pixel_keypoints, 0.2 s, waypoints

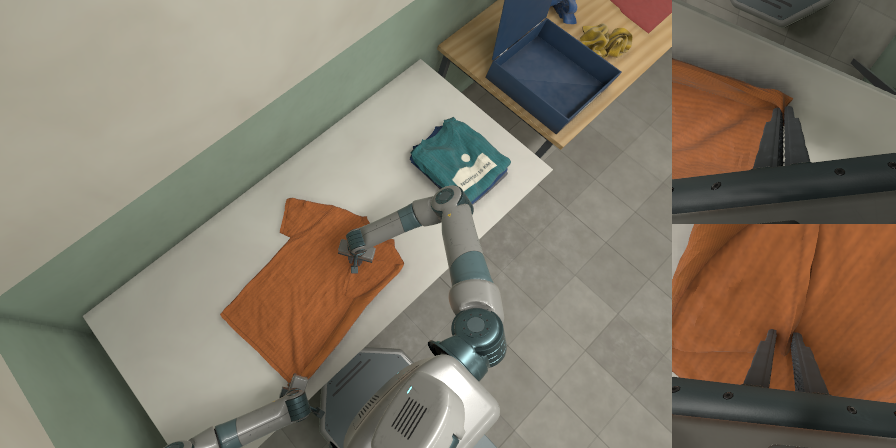R 76 146 1660, 1 34 94, -96 -25 10, 22. L -154 571 1470, -16 17 97, -32 92 -21, 4. Base. Camera 2425, -1 -35 -94

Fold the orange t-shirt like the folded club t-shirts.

R520541501523556501516553501 L457753500454745501455739499 B500500500
